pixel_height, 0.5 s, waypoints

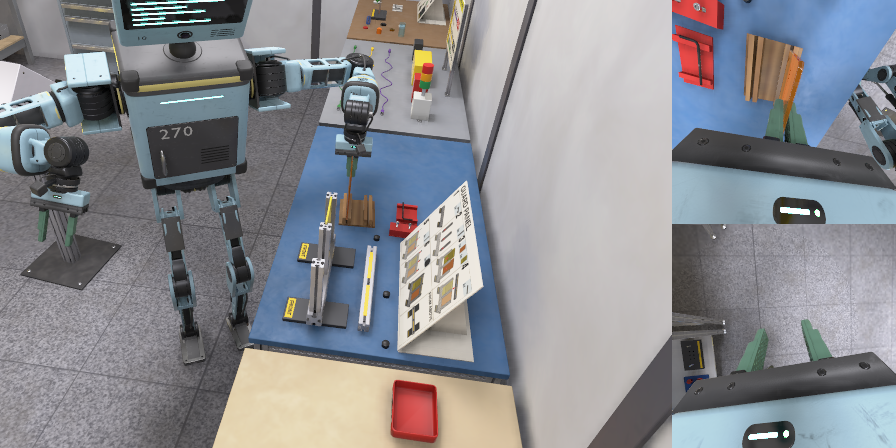R -610 814 906, -18 88 -44, -98 -21 -2, 48. L 104 880 1360, 0 100 0, -100 0 5, 5. Base. Camera 1043, 4 63 78, 100 -6 0

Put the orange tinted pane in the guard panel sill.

R055237229500500500500 L351156228500500500495 B500500500
